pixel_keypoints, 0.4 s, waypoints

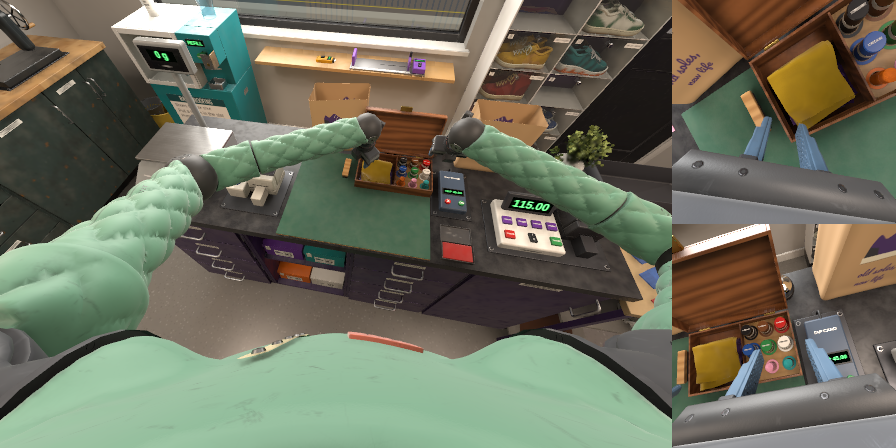R 368 -244 857, 11 -5 99, 98 17 -10, 59. L 102 -242 944, 4 21 98, 59 78 -20, 35. Base. Head 0 58. Camera 1679, 0 -52 -85

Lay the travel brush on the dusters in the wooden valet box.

R616380500 L518366536524404525509393528
